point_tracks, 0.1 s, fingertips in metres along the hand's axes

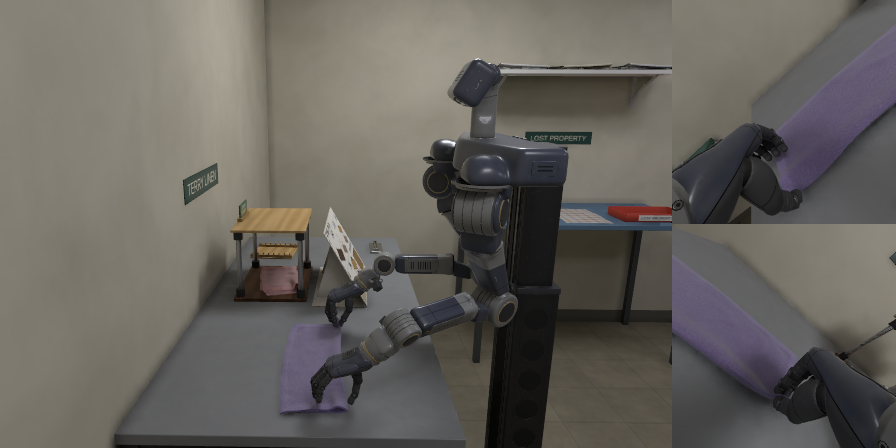R 1 304 1571, -17 95 24, -98 -15 -9, 1, tips 13 34 125, 20 50 126, 5 51 126, -13 47 122, -28 49 109. L 0 401 1183, -17 96 24, 98 19 -4, 57, tips 15 -11 124, 21 -83 125, 4 -83 125, -13 -83 122, -28 -85 109. Base. Camera 1508, 0 -97 -24
0: (342.1, 285.3, 1.542)
1: (338.8, 321.5, 1.572)
2: (332.1, 320.6, 1.570)
3 thumb: (0.013, 0.034, 0.125)
4 index: (0.020, 0.050, 0.126)
5 middle: (0.005, 0.051, 0.126)
6 ring: (-0.013, 0.047, 0.122)
7 little: (-0.028, 0.049, 0.109)
10: (344.0, 348.7, 1.154)
11: (351.2, 398.1, 1.181)
12: (318.7, 391.3, 1.185)
13 thumb: (0.015, -0.011, 0.124)
14 index: (0.021, -0.083, 0.125)
15 middle: (0.004, -0.083, 0.125)
16 ring: (-0.013, -0.083, 0.122)
17 little: (-0.028, -0.085, 0.109)
base: (0.000, 0.000, 0.000)

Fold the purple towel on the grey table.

0: (342.2, 285.3, 1.542)
1: (338.7, 321.4, 1.572)
2: (332.2, 320.5, 1.570)
3 thumb: (0.017, 0.056, 0.117)
4 index: (0.019, 0.036, 0.120)
5 middle: (0.005, 0.045, 0.123)
7 little: (-0.028, 0.050, 0.109)
10: (345.4, 345.3, 1.150)
11: (352.5, 394.9, 1.177)
12: (320.0, 388.1, 1.181)
13 thumb: (0.015, -0.010, 0.125)
